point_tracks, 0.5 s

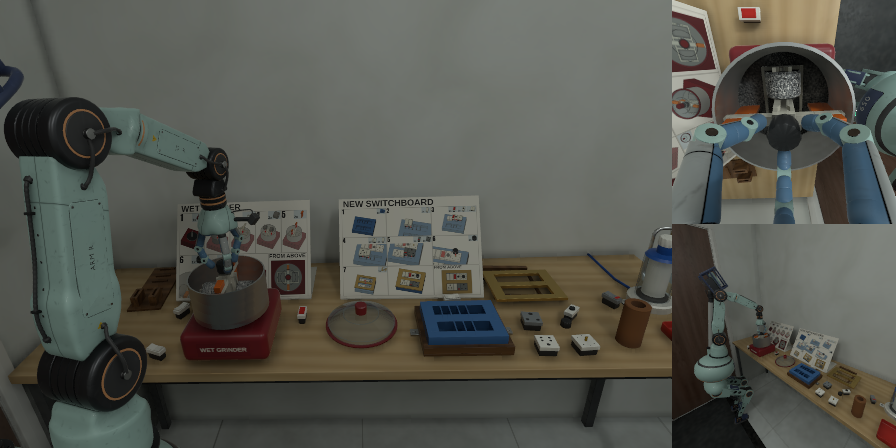R -276 95 1042, 5 92 39, -55 36 -75, 46, tips 0 -31 147, 26 16 146, -27 16 147. Base. Camera 724, -5 -91 -41
0: (215.3, 216.7, 0.995)
1: (233.2, 256.0, 1.068)
2: (212.9, 267.4, 1.017)
3: (0.000, -0.031, 0.147)
4: (0.026, 0.016, 0.146)
5: (-0.027, 0.016, 0.147)
base: (0.000, 0.000, 0.000)

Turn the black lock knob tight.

0: (215.3, 216.8, 0.995)
1: (229.4, 258.3, 1.057)
2: (217.0, 265.0, 1.027)
3: (0.000, -0.019, 0.147)
4: (0.013, 0.007, 0.147)
5: (-0.017, 0.010, 0.147)
